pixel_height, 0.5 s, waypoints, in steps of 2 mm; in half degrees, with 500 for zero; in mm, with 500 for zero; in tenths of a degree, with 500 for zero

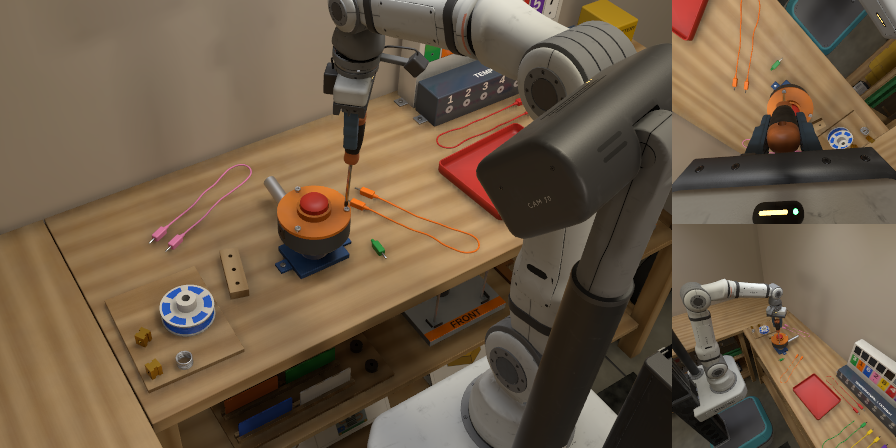R 45 795 989, -1 100 1, -18 1 -98, 31. Base. Camera 1920, 2 71 71, 100 -2 0

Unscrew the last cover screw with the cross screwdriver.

R350133563499633501490 B500500500
